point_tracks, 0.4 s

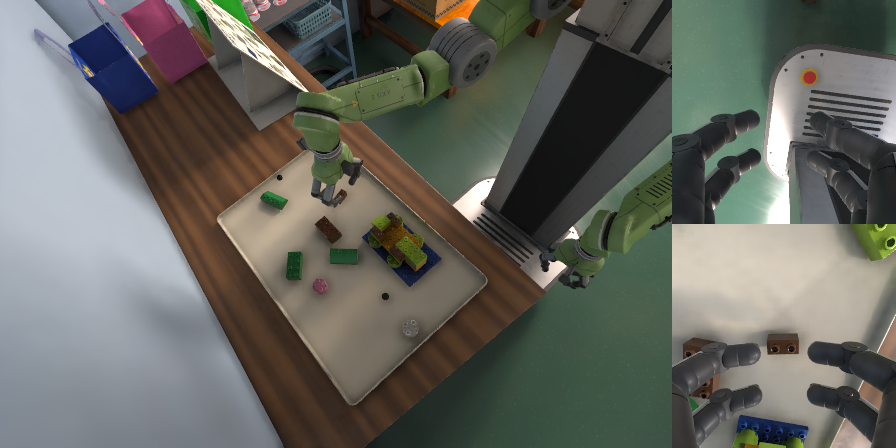R 9 -84 828, 17 42 89, 59 -77 26, 33, tips 19 -24 130, 18 25 131, -18 25 130, -18 -25 131. L 589 122 907, 17 43 89, -70 -58 41, 40, tips 18 28 146, 18 -28 146, -18 -28 146, -18 28 146. Base. Camera 1516, -17 -43 -89
0: (329.9, 158.4, 0.722)
1: (332.4, 196.2, 0.822)
2: (345.2, 179.8, 0.835)
3: (0.019, -0.024, 0.130)
4: (0.018, 0.025, 0.131)
5: (-0.018, 0.025, 0.130)
6: (-0.018, -0.025, 0.131)
10: (580.5, 253.5, 0.800)
11: (548.4, 262.2, 0.919)
12: (570.4, 276.6, 0.894)
13: (0.018, 0.028, 0.146)
14: (0.018, -0.028, 0.146)
15: (-0.018, -0.028, 0.146)
16: (-0.018, 0.028, 0.146)
base: (0.000, 0.000, 0.000)

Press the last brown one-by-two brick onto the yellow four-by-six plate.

0: (335.0, 161.1, 0.718)
1: (337.1, 198.5, 0.818)
2: (349.5, 182.6, 0.831)
3: (0.018, -0.025, 0.130)
4: (0.018, 0.020, 0.129)
5: (-0.018, 0.022, 0.129)
6: (-0.018, -0.021, 0.129)
10: (580.7, 253.5, 0.800)
11: (548.4, 262.2, 0.919)
12: (570.6, 276.7, 0.894)
